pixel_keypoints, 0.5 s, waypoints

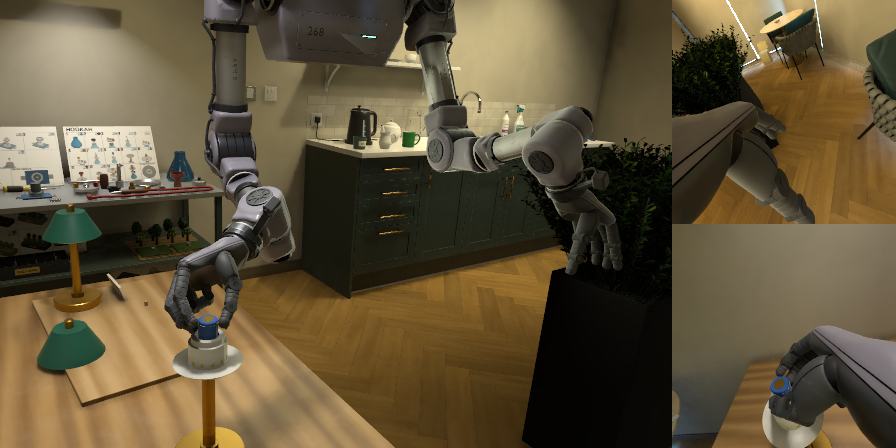R -172 129 691, 19 81 -55, -93 -2 -36, 25, tips 15 26 124, 22 67 125, 5 66 124, -12 43 56, -28 41 51. L 446 71 896, -1 100 9, -86 4 -51, 96, tips 15 12 123, 26 -105 124, 5 -106 125, -16 -106 122, -40 -102 103. Base. Camera 1303, 5 -96 -27

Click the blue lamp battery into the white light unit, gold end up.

R368487442385614483358617491t500506500i499494501m500495501r501497510l501497509 L757458500 B500500500
